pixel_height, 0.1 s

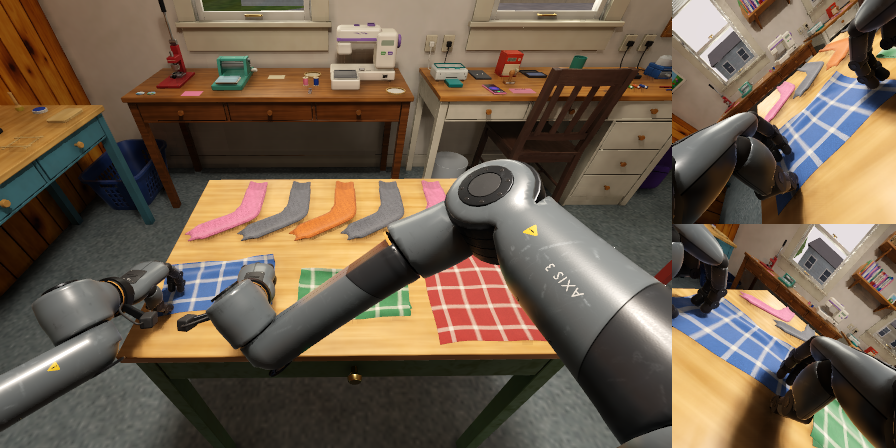R -163 548 386, -2 98 20, -8 -20 98, 26, tips 17 26 124, 25 68 125, 6 68 124, -13 40 66. L -346 550 395, 1 98 21, -6 21 -98, 26, tips 17 -25 124, 25 -68 125, 6 -68 124, -13 -40 67. Base. Head -5 41. Camera 687, 0 66 75, 100 0 0

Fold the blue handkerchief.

R255293157500500500499t500500500i500500500m500500500r500500500 L169292149500500500503t500503500i500500499m500500500r500500500
